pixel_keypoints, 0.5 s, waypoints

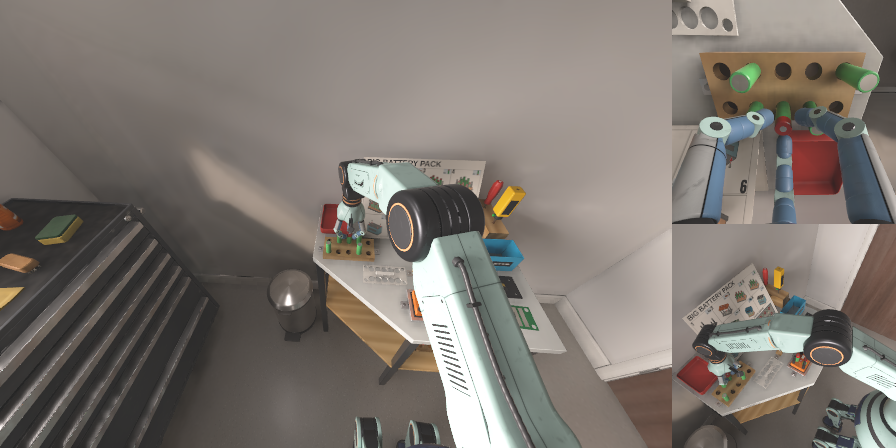R 48 33 814, -1 69 72, -83 -41 38, 27, tips 0 -21 146, 19 11 147, -18 11 146. Base. Camera 682, 0 -69 -72

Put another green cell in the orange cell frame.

R514475501517515503508509498t500504500i496498500m504497500 B500500500
